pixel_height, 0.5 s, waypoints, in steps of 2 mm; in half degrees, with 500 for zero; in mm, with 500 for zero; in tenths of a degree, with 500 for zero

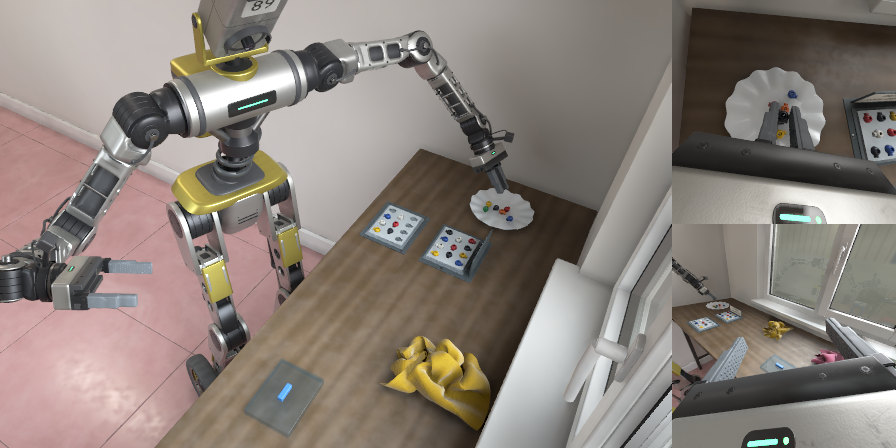R -310 726 639, 100 7 7, 9 -36 -93, 110. L 532 997 1291, 48 73 -49, -72 0 -70, 16. Base. Camera 1821, 3 67 74, 100 -4 0

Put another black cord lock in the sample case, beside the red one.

R137282547 L492180428500567500494 B500500500
